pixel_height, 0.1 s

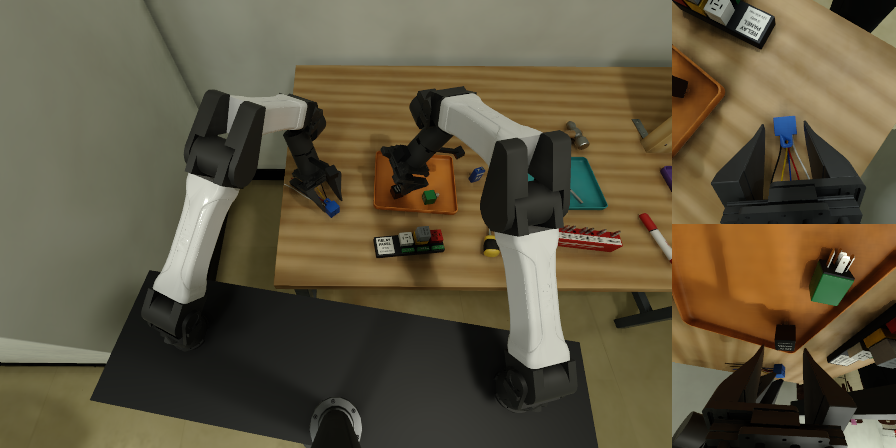R 170 665 458, -46 88 -11, 26 1 -96, 52. L -12 686 414, 30 88 -37, -78 1 -63, 52. Camera 726, 0 89 46, 100 0 0

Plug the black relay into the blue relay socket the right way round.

R398186046500500500500 L331205024
